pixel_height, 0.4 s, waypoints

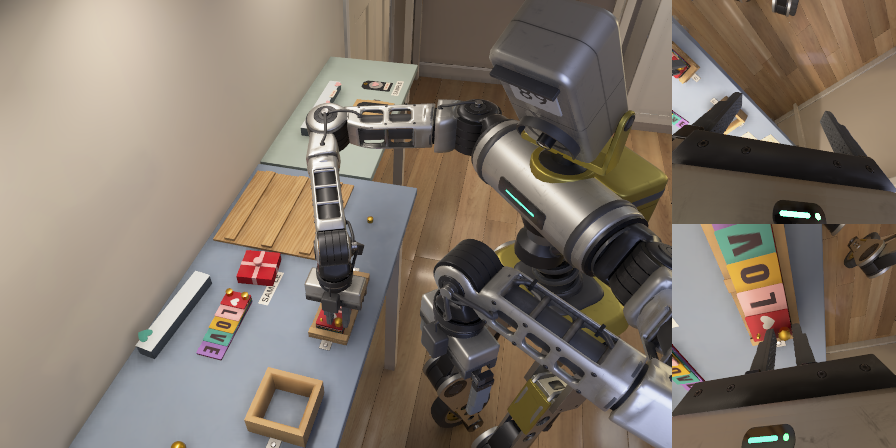R -41 902 674, 0 100 0, 96 0 -28, 23. L 128 684 416, 0 100 0, 40 0 -92, 110. Base. Camera 952, -3 68 73, 100 5 0

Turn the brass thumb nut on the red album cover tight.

R337318050500537500488 L449369268 B500500500
